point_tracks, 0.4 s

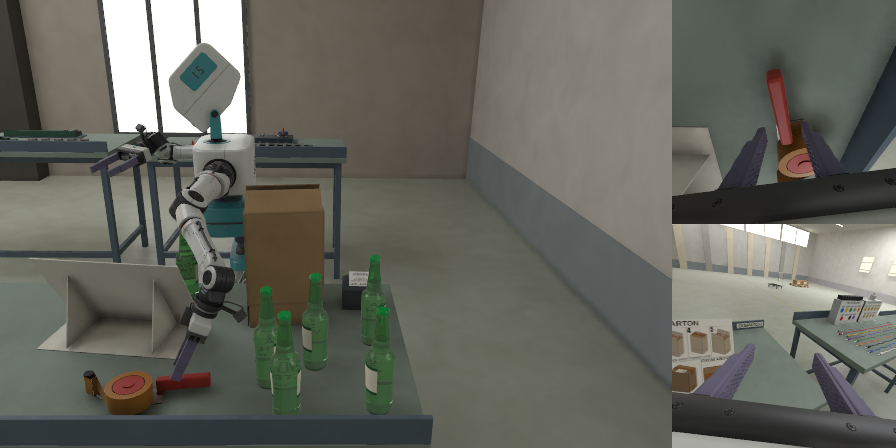R -819 -187 1836, -52 50 -69, -85 -19 49, 88. L -392 359 1300, -44 88 19, 17 29 -94, 52. Base. Camera 1592, 1 -94 -34
0: (128.6, 155.5, 1.919)
1: (111.3, 171.8, 1.809)
2: (92.0, 167.4, 1.863)
10: (195.8, 326.8, 1.278)
11: (175.4, 375.6, 1.266)
12: (178.8, 359.8, 1.334)
base: (0.000, 0.000, 0.000)

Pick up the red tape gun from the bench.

0: (128.5, 155.5, 1.919)
1: (111.3, 171.9, 1.809)
2: (92.0, 167.4, 1.863)
10: (189.1, 342.2, 1.287)
11: (168.9, 390.8, 1.276)
12: (172.5, 374.3, 1.344)
